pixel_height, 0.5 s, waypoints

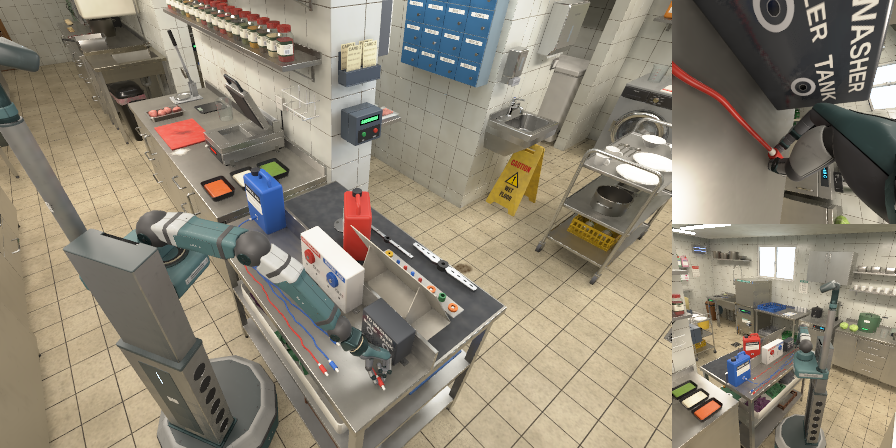R 152 1123 577, 14 85 -50, 97 -3 23, 5, tips 14 29 124, 17 53 126, 7 44 64. Base. Camera 1138, 0 64 77, 100 -1 0

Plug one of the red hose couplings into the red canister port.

R380377018500500500495t504525492i504476489m500500499 B500500500
